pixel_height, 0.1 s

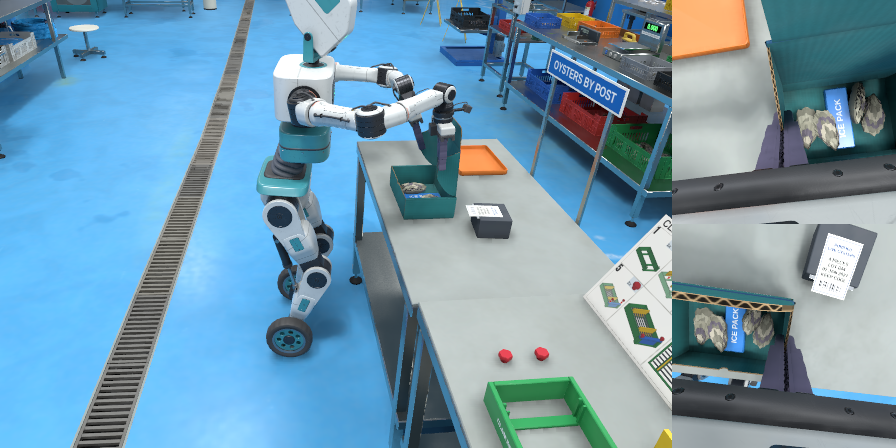R 382 766 1646, 10 99 1, 9 0 -100, 2. L 352 799 1898, 36 93 3, 10 0 -100, 2. Base. Camera 972, 1 52 85, 100 -2 0

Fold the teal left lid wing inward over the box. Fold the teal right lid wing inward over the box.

R437167198501504487498 L418147164501497488498 B500500500
